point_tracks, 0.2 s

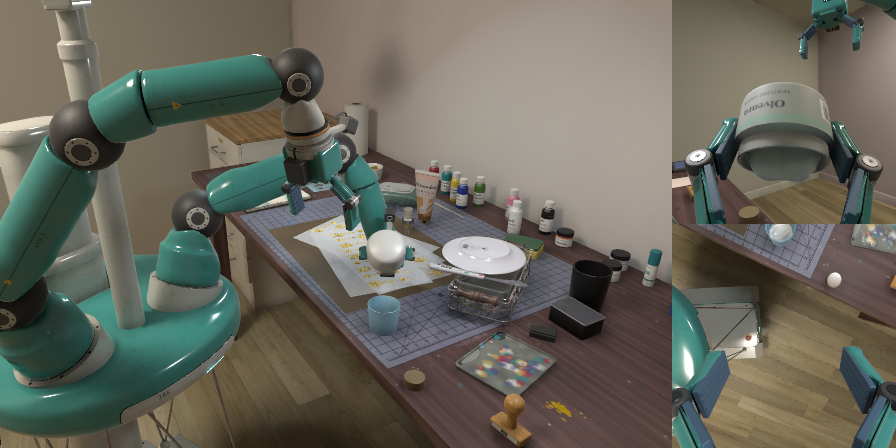R -18 -9 833, 15 80 58, 82 23 -52, 95. L 100 58 1056, -12 -11 -99, -99 -1 12, 74. Camera 1443, -1 -91 -41
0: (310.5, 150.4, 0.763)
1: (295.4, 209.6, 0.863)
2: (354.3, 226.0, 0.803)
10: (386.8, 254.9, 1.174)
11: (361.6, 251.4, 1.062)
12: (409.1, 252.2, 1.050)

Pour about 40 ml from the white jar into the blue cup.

0: (310.3, 150.3, 0.763)
1: (295.2, 209.6, 0.863)
2: (354.2, 225.9, 0.803)
10: (387.2, 255.1, 1.174)
11: (361.8, 253.3, 1.063)
12: (404.2, 250.6, 1.049)
